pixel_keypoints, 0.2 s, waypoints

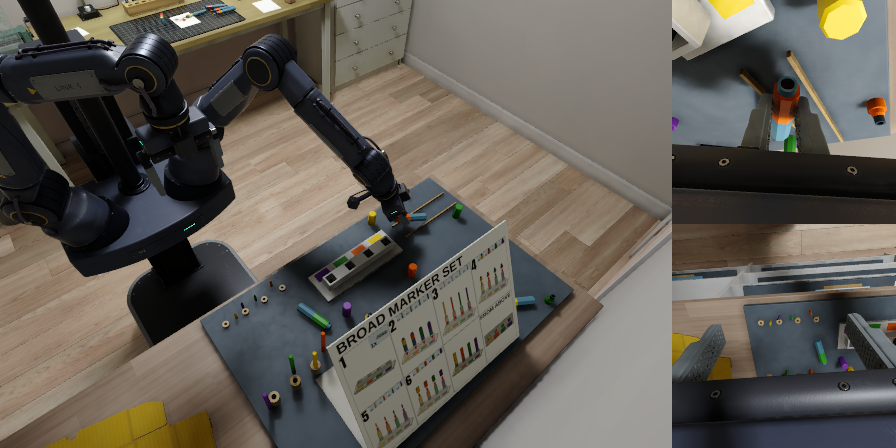R -279 -95 757, -2 62 79, 77 -49 40, 110. L 184 -19 1073, 47 50 73, -11 -78 61, 19. Base. Camera 1726, 2 -62 -78

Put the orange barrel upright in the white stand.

R335348500322447500385403500 L555440463563474471567486475
